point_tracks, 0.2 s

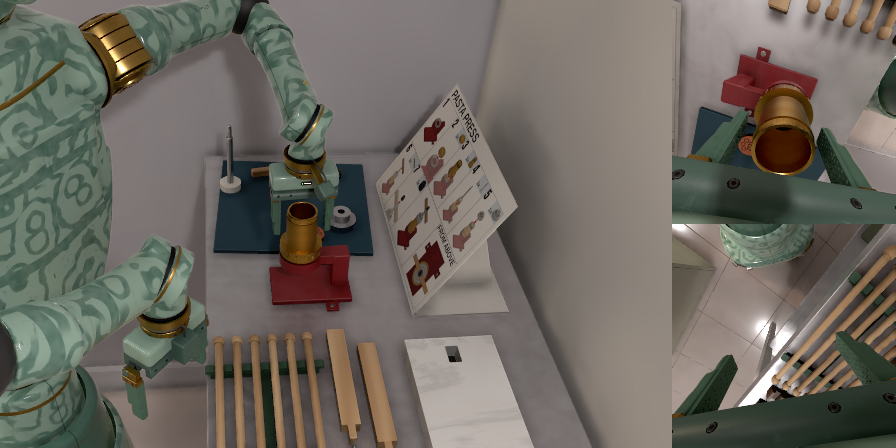R -232 220 1115, -7 77 63, 54 -50 67, 110. L -60 0 1397, -6 77 63, -98 8 -20, 77. Base. Camera 1039, 7 -77 -63
0: (163.6, 320.5, 1.039)
1: (136.4, 410.8, 1.071)
2: (199.7, 351.6, 1.159)
10: (303.2, 167.2, 1.321)
11: (273.1, 225.4, 1.387)
12: (327.9, 220.9, 1.406)
base: (0.000, 0.000, 0.000)

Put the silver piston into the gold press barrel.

0: (163.4, 320.4, 1.039)
1: (136.3, 410.8, 1.071)
2: (199.6, 351.6, 1.159)
10: (300.4, 149.1, 1.313)
11: (272.2, 212.8, 1.370)
12: (323.2, 200.0, 1.407)
